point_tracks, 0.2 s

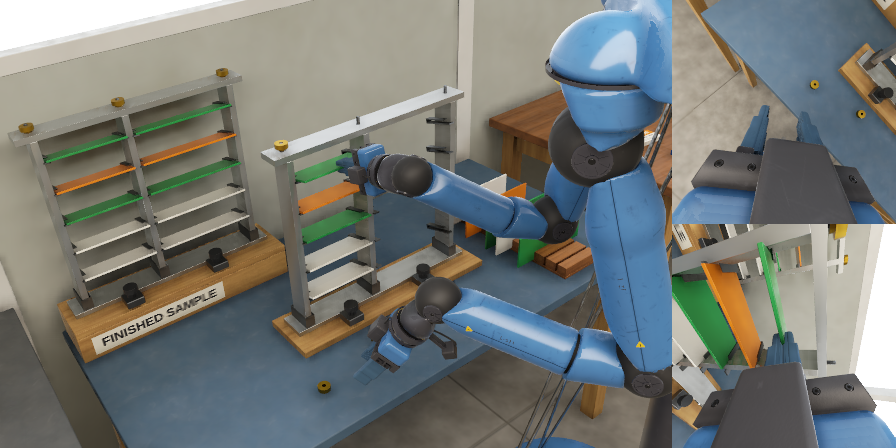R 19 -124 1449, -54 -16 82, -22 -92 -32, 4. L 56 256 1238, -48 60 63, 30 -56 77, 42. Base. Camera 1074, -7 -85 -52
0: (377.7, 169.9, 1.350)
1: (345.1, 169.8, 1.453)
2: (342.7, 159.0, 1.445)
10: (402.3, 331.7, 1.162)
11: (370.6, 353.0, 1.262)
12: (361.4, 377.7, 1.215)
base: (0.000, 0.000, 0.000)

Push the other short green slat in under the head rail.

0: (373.7, 169.2, 1.359)
1: (341.8, 168.3, 1.462)
2: (339.7, 159.3, 1.455)
10: (402.5, 331.6, 1.162)
11: (370.8, 352.9, 1.262)
12: (361.6, 377.7, 1.214)
